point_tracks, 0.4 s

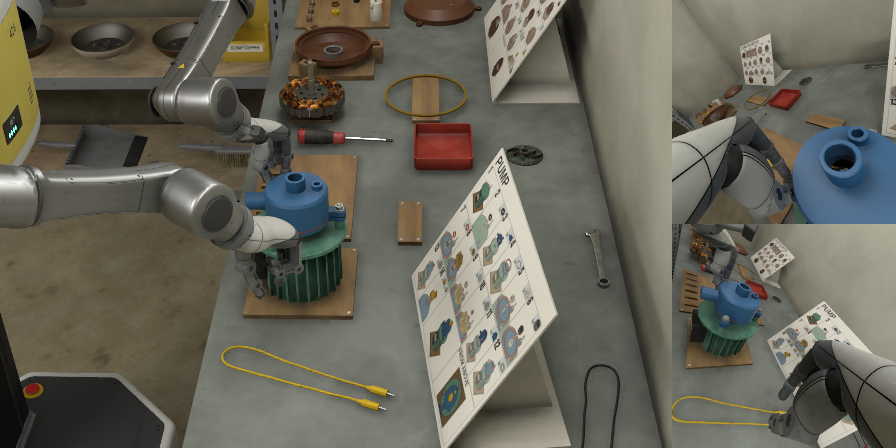R -97 87 1616, 4 80 59, 75 -42 51, 9, tips 16 32 134, 17 69 136, 7 47 81, -11 44 71. L -101 -74 1924, 14 84 53, -54 51 -67, 0, tips 17 -40 133, 17 -64 134, 7 -47 78, -11 -44 69. Base. Camera 1246, -4 -81 -59
0: (262.0, 216.0, 1.544)
1: (260.8, 286.7, 1.608)
2: (276.5, 277.8, 1.623)
3: (0.016, 0.032, 0.134)
4: (0.017, 0.069, 0.136)
5: (0.007, 0.047, 0.081)
6: (-0.011, 0.044, 0.071)
10: (264.9, 119.3, 1.861)
11: (273.5, 183.3, 1.918)
12: (280.2, 177.7, 1.931)
13: (0.017, -0.040, 0.133)
14: (0.017, -0.064, 0.134)
15: (0.007, -0.047, 0.078)
16: (-0.011, -0.044, 0.069)
base: (0.000, 0.000, 0.000)

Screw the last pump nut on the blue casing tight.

0: (261.8, 215.2, 1.545)
1: (260.6, 285.9, 1.609)
2: (276.2, 277.0, 1.624)
3: (0.015, 0.033, 0.134)
4: (0.016, 0.069, 0.136)
6: (-0.011, 0.044, 0.070)
10: (269.3, 117.3, 1.866)
11: (272.6, 181.5, 1.922)
12: (283.1, 178.4, 1.929)
13: (0.021, -0.074, 0.116)
14: (0.024, -0.032, 0.117)
15: (0.007, -0.047, 0.072)
16: (-0.011, -0.044, 0.065)
